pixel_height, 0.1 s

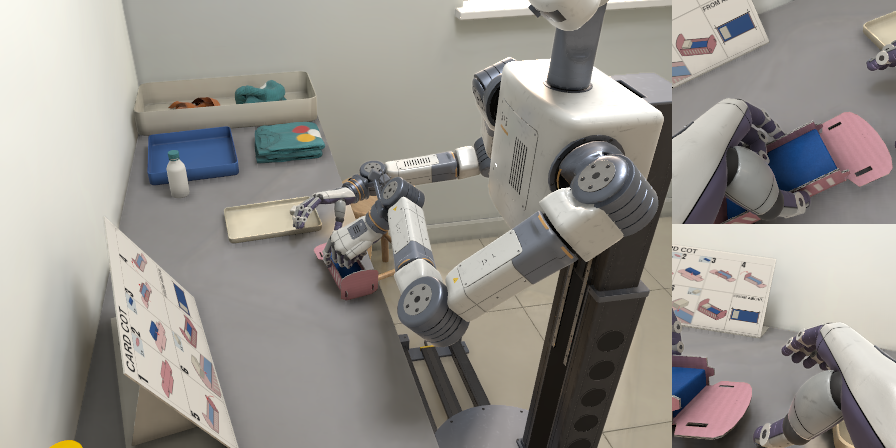R -60 872 1296, -35 65 -68, -81 -57 -13, 83, tips 15 -3 124, 21 96 125, 4 95 125, -13 96 121, -27 97 106. L 3 867 1171, -11 95 28, 93 1 36, 40, tips 15 -8 124, 15 -83 125, 6 -44 65, -10 -42 58, -22 -41 53. Base. Camera 917, -1 55 84, 100 2 0

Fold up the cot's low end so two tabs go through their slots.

R317230046500500500501t500499500i500500500m500500500r500500500 L341258052500511500485t500495500i500505500m500500501r500500500l500500500
